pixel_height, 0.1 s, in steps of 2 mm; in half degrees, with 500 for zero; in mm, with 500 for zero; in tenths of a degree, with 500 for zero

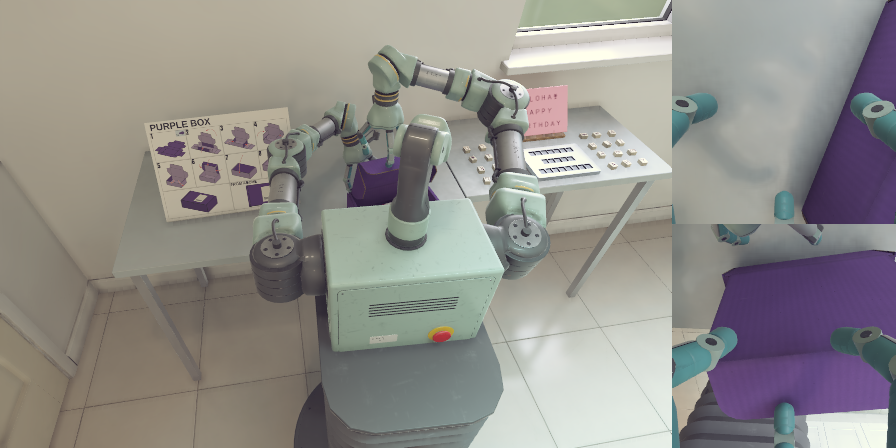R 119 685 933, 2 100 -8, 95 -4 -32, 80, tips 0 -48 147, 41 24 146, -41 24 147. L 85 878 1050, 31 95 -9, 89 -32 -33, 110, tips 0 63 147, 55 -31 147, -55 -31 147. Base. Camera 1724, -1 72 70, 100 2 0

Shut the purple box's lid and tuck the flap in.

R385165508510500502501t500500500i500500500m499500501 L366180424500500500501t500501500i500500500m499500500 B500500500
